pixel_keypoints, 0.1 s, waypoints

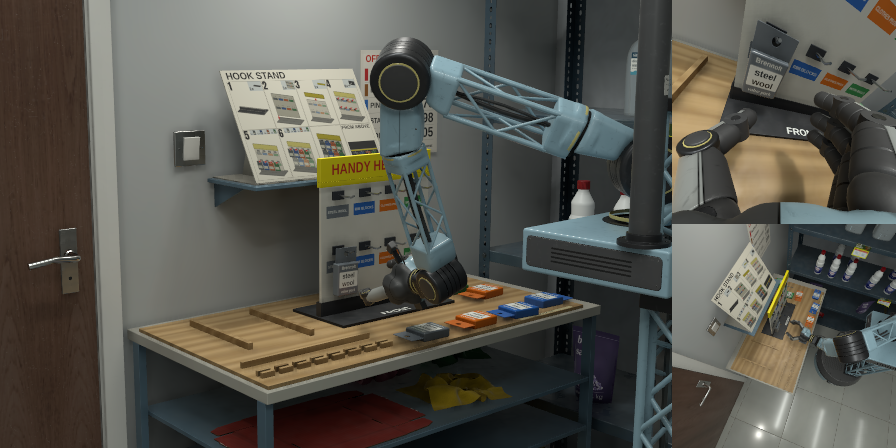R 111 143 2343, -41 9 91, 81 -42 41, 73, tips 0 -49 175, 30 47 178, 0 47 178, -30 47 178. Base. Camera 658, 0 -98 -17

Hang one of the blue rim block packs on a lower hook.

R580574499555614502579565499t500500500i500500500m500500500r500500500 B500500500
